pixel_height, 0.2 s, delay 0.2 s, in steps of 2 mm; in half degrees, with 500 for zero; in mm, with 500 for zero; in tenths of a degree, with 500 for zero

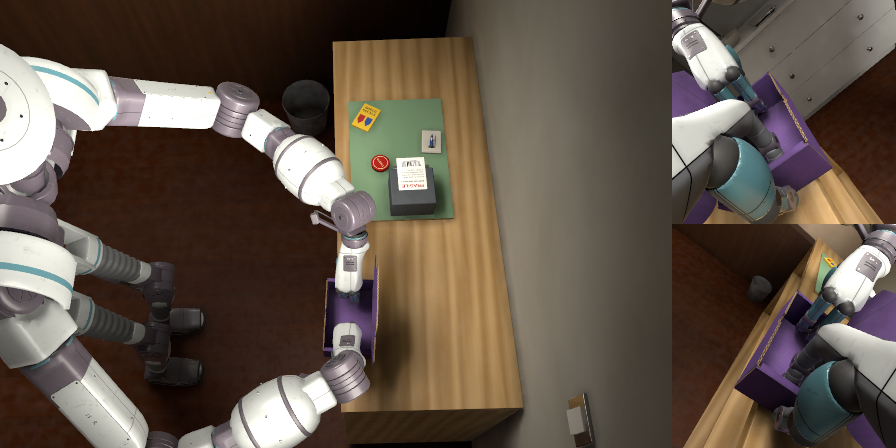R -17 1563 359, 9 99 -7, 6 7 100, 4, tips 21 47 151, 29 72 153, 6 73 152. L -12 1570 535, 8 100 0, 6 0 100, 4, tips 22 -41 153, 30 -65 153, 6 -65 154. Base. Camera 2393, -3 91 42, 100 3 0

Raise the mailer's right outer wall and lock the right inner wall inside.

R351352417500491500496t503519493i500490496m500495499 L347286414500490500496t503476492i499511495m500507497 B500500500
